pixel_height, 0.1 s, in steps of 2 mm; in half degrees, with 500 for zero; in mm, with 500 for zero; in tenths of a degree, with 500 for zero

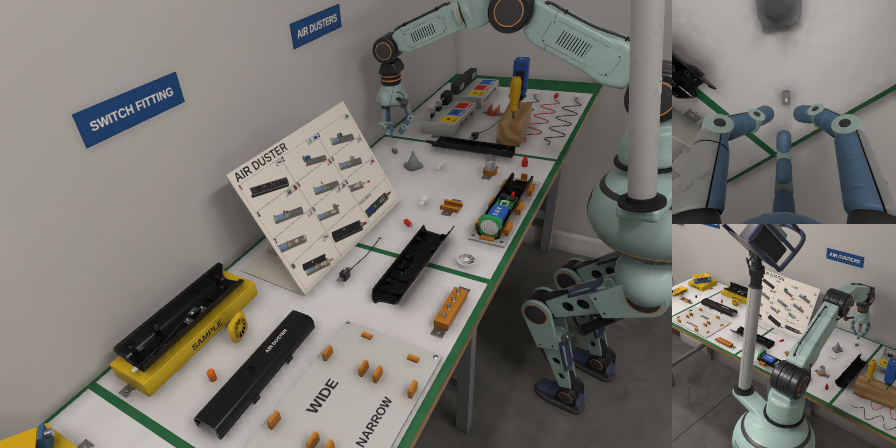R 108 621 1428, 1 100 0, -98 1 21, 26, tips 0 -21 147, 18 10 146, -18 10 146. Base. Camera 1498, -7 55 83, 99 12 0

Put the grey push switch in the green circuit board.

R393137424501500501501t500500500i500500500m499500500 B500500500
